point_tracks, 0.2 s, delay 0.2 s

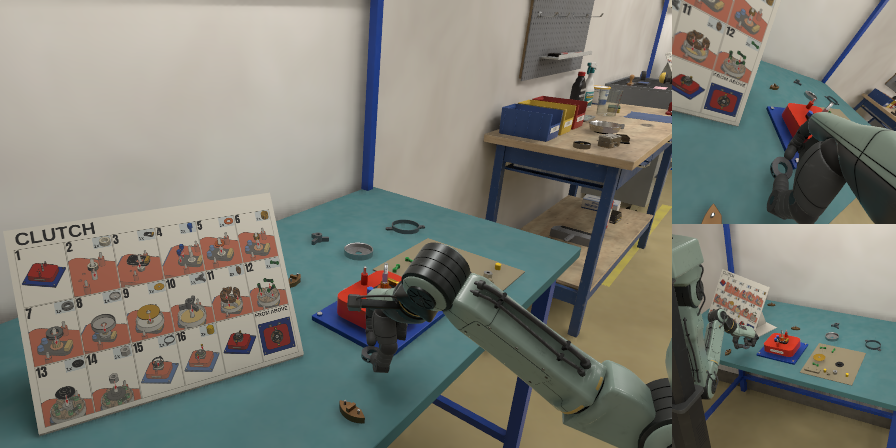R 65 221 869, -15 90 41, -9 -42 90, 15, tips 23 32 129, 23 80 131, 8 53 80, -13 51 71. Base. Camera 587, 3 -92 -39
0: (387.1, 294.0, 0.820)
1: (375.1, 361.0, 0.853)
2: (371.9, 347.3, 0.885)
3: (0.023, 0.032, 0.129)
4: (0.023, 0.080, 0.131)
5: (0.008, 0.053, 0.080)
6: (-0.013, 0.051, 0.071)
base: (0.000, 0.000, 0.000)

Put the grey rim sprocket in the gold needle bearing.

0: (393.6, 239.7, 0.865)
1: (381.7, 303.5, 0.903)
2: (378.8, 297.0, 0.921)
3: (0.023, 0.036, 0.127)
4: (0.024, 0.073, 0.128)
5: (0.008, 0.054, 0.076)
6: (-0.013, 0.051, 0.068)
